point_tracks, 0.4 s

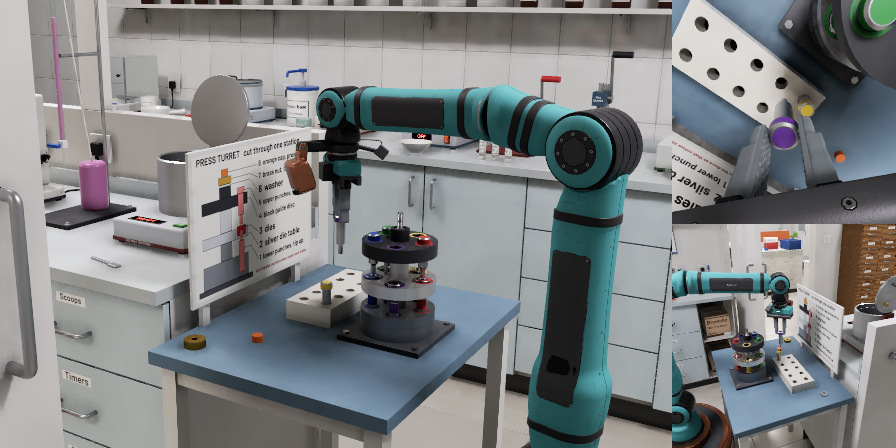R 11 -19 1707, -1 97 26, 33 25 -91, 25. Camera 1442, 1 -97 -26
0: (340.7, 157.3, 1.676)
1: (336.5, 211.6, 1.728)
2: (343.7, 216.6, 1.687)

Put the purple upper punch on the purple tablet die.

0: (356.7, 105.2, 1.606)
1: (353.4, 164.5, 1.646)
2: (358.1, 166.2, 1.629)
